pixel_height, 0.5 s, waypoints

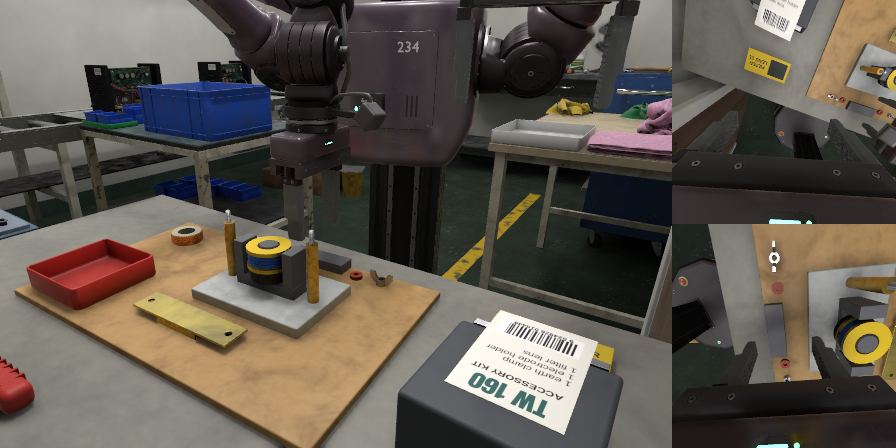R -30 212 552, 0 100 0, -54 0 -84, 66. L 179 37 430, 0 100 0, -94 0 34, 110. Base. Camera 288, 0 36 93, 100 1 0

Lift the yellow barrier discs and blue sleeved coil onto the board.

R275218107500499500500 L529091251500500500500 B500500500
